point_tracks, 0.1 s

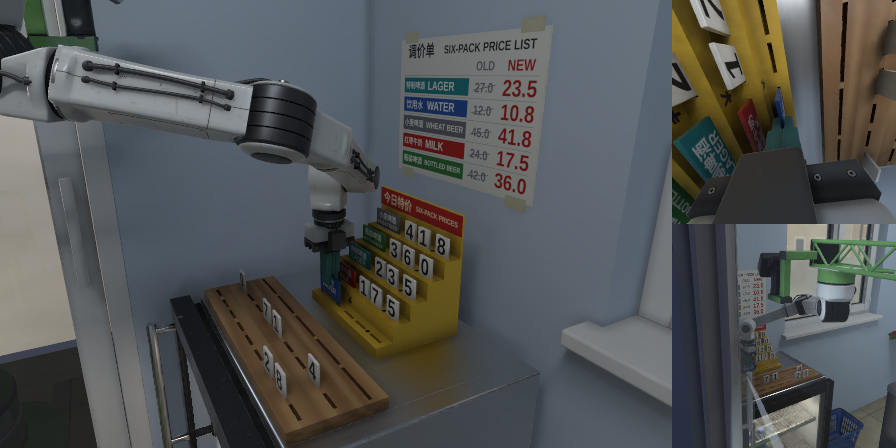R -13 115 1033, 1 95 30, -89 15 -43, 4. Base. Camera 492, -1 -95 -30
0: (328.3, 223.3, 0.997)
1: (334.1, 275.6, 1.038)
2: (324.1, 277.7, 1.028)
base: (0.000, 0.000, 0.000)

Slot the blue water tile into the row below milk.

0: (328.4, 225.4, 0.997)
1: (333.4, 277.6, 1.038)
2: (325.0, 279.5, 1.029)
